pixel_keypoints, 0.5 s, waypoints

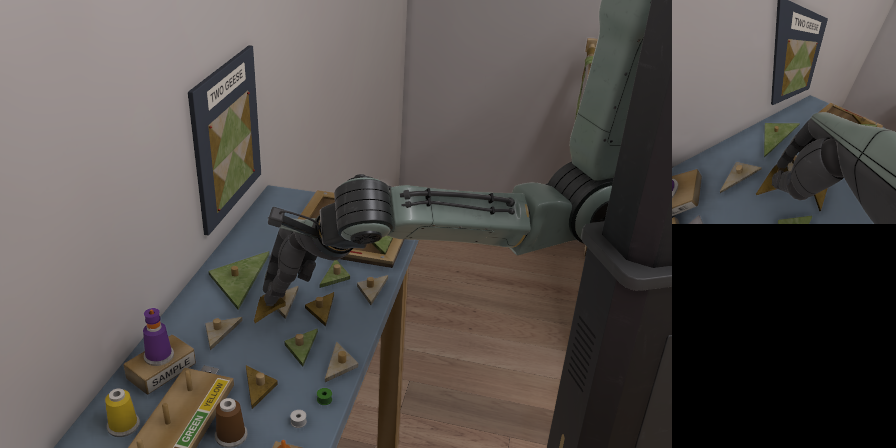R -98 101 1142, -44 81 39, -13 -49 86, 0, tips 20 44 149, 22 71 150, 8 53 84, -13 49 75. Base. Camera 1603, -1 -86 -52

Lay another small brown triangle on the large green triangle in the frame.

R501444589480549568473541564t501504499i501496499m500500500r500500500 B500500500
